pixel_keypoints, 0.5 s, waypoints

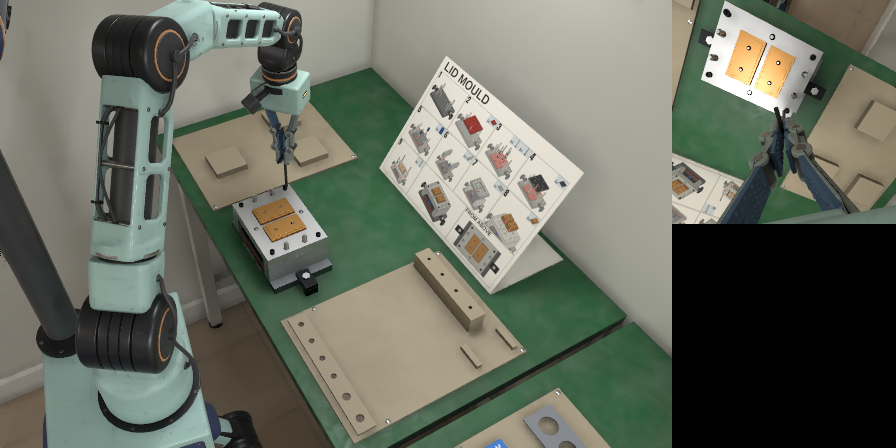R -102 -141 1331, -1 69 72, -94 -26 24, 4. Base. Camera 1059, 1 -68 -73

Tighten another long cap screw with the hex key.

R445316503451387509446393498 B500500500
